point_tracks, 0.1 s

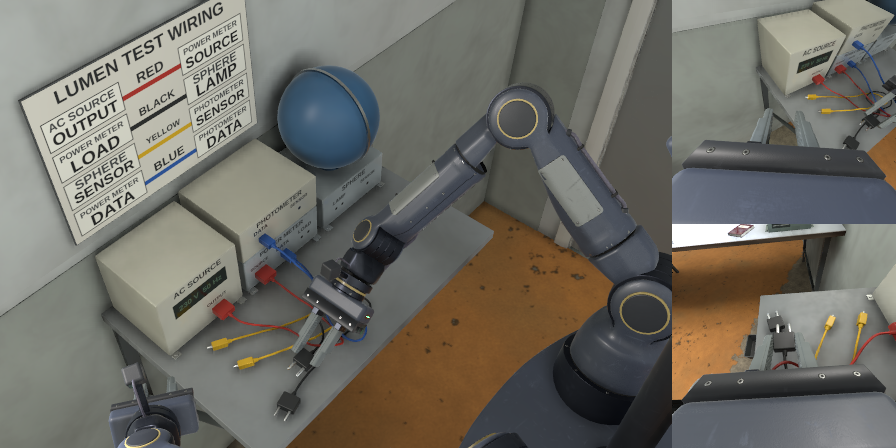R -47 218 1263, -53 85 0, -76 -48 43, 31. L -264 244 1104, -19 -20 96, 97 -18 16, 31. Base. Camera 1138, 0 -68 -74
0: (344.8, 291.5, 1.262)
1: (318.6, 360.1, 1.252)
2: (296.0, 343.5, 1.274)
10: (153.1, 425.3, 0.988)
11: (174.0, 384.2, 1.108)
12: (139.2, 391.5, 1.100)
base: (0.000, 0.000, 0.000)

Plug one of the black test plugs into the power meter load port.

0: (368.1, 284.5, 1.254)
1: (327.3, 343.2, 1.257)
2: (319.8, 335.6, 1.267)
10: (152.9, 425.3, 0.989)
11: (173.7, 384.3, 1.108)
12: (139.0, 391.6, 1.100)
